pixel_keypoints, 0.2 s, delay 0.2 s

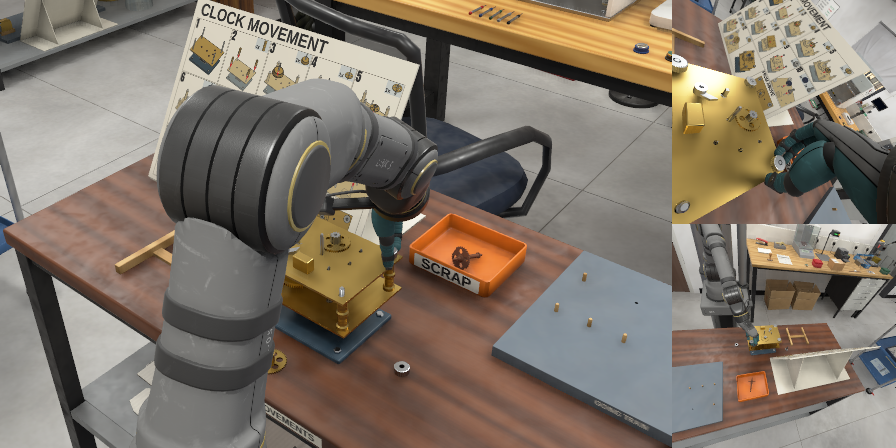R 64 33 975, 2 83 56, 12 -56 82, 22, tips 12 22 105, 20 57 105, 5 57 105. Base. Camera 702, -1 -82 -57

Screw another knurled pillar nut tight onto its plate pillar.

R554408500565547506539525496t500500500i500500501m500499500 B500500500
